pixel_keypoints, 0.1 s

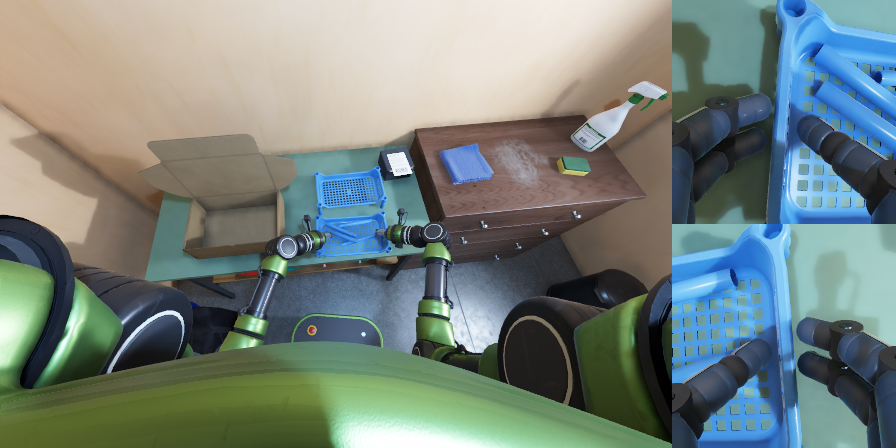R 191 26 937, -16 -6 99, 99 -1 16, 14, tips 0 -16 146, 12 16 147, -12 15 147. L -68 43 928, 9 -9 99, 99 -13 -10, 16, tips 0 16 145, 12 -16 146, -12 -18 146. Base. Camera 1661, 0 -44 -90

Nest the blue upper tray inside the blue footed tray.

R562514502546509503552509501t500505500i500495500m500494500 L475523502485516502478516501t500495500i500505500m500504500 B500500500
